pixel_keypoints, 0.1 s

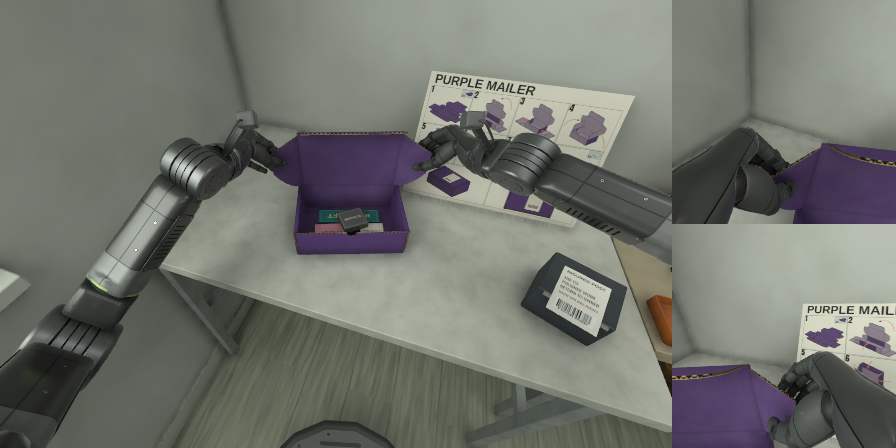R 180 -142 621, -61 21 77, 29 -84 46, 30, tips 15 24 124, 21 69 125, 4 68 125, -12 69 122, -27 74 110. L -119 -138 621, 60 17 78, 39 79 -47, 0, tips 15 -38 124, 21 -51 126, 4 -49 125, -12 -46 120, -28 -49 110. Base. Head 3 44. Camera 543, 0 -67 -75

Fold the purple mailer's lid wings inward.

R636362500580411503584390497t500503500i500495500m500495500r500495500l500496500 L395369500445410497443397502t497468483i497523488m500502499r501504498l500500500 B500500500
